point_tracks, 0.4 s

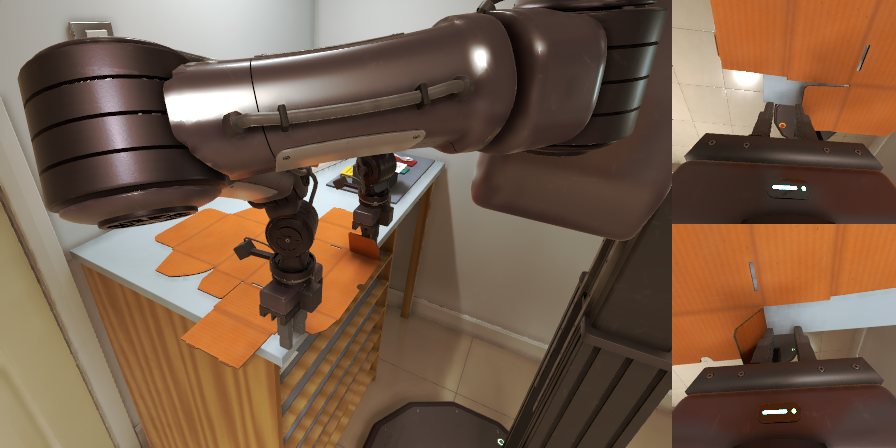R 79 53 894, -2 84 54, 47 -47 75, 29. L -73 186 637, -6 87 48, 47 -40 79, 29. Base. Camera 513, 4 -86 -51
0: (372.1, 201.3, 0.830)
1: (364.3, 250.9, 0.876)
2: (372.5, 240.4, 0.912)
10: (291.9, 275.5, 0.579)
11: (299.7, 323.9, 0.656)
12: (283.4, 342.3, 0.618)
base: (0.000, 0.000, 0.000)

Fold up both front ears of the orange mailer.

0: (371.6, 202.7, 0.828)
1: (363.5, 252.6, 0.873)
2: (372.0, 241.9, 0.910)
10: (306.6, 238.2, 0.591)
11: (313.0, 289.5, 0.670)
12: (297.5, 305.8, 0.630)
base: (0.000, 0.000, 0.001)
